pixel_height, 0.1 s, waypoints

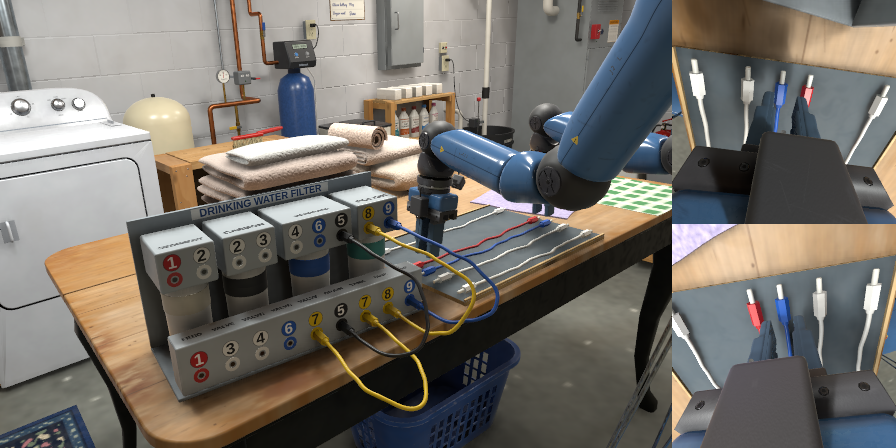R 490 428 1249, 7 100 6, 62 1 -78, 22. L 165 420 1009, -11 99 -5, -56 -2 83, 22. Base. Camera 485, -2 33 94, 100 5 0

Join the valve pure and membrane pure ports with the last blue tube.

R544209054500504499500 L428253054499496497500 B500500500
